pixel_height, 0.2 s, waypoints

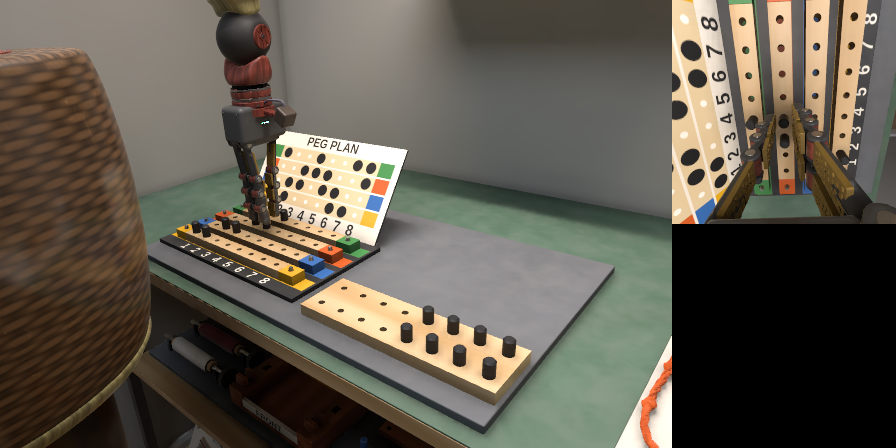R -140 312 826, 1 100 0, -67 0 -74, 20. Camera 386, -2 39 92, 100 6 0

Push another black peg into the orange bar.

R291213086499500500506
